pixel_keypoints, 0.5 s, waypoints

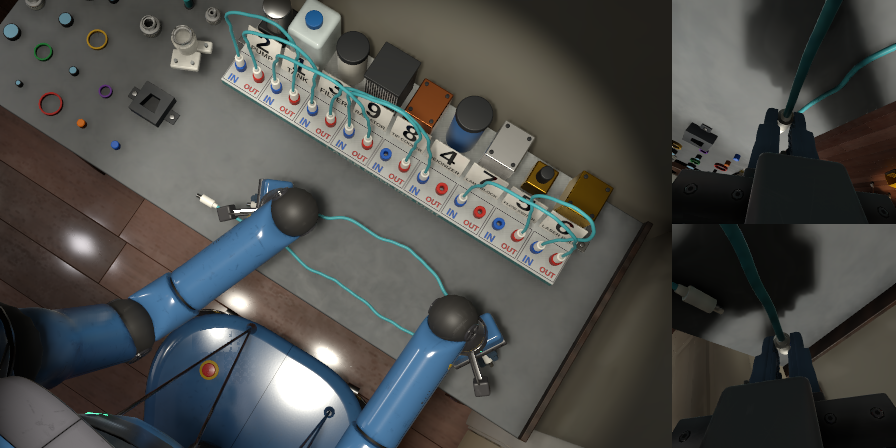R 261 230 1402, 37 38 85, 86 -48 -17, 14. L -139 -33 1448, -33 -6 94, -12 99 2, 13. Base. Camera 1497, 0 -17 -99

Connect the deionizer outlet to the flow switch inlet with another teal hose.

R651660455651658468663660468 L447461456455471464451456465 B500500500
